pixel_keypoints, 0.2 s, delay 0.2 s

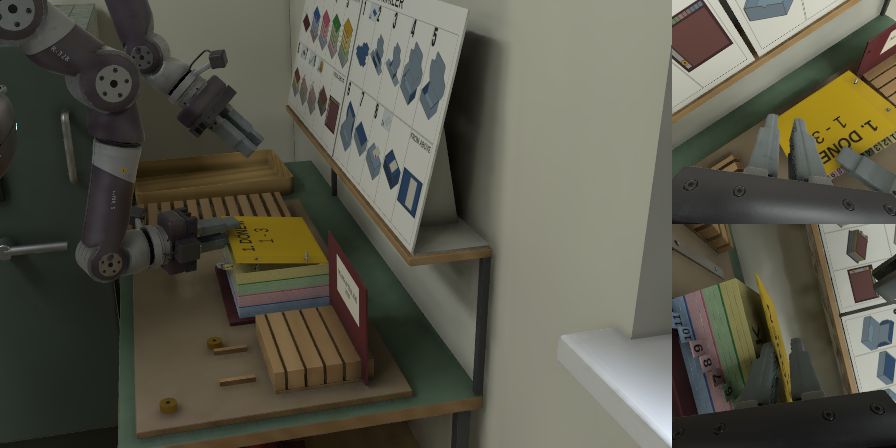R -179 11 1356, 81 -18 56, 9 -91 -42, 17. L -145 -136 1366, 74 64 21, -38 65 -65, 15. Base. Camera 1391, -2 -93 -37

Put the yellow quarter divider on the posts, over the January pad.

R319517521 L360309500 B500500500
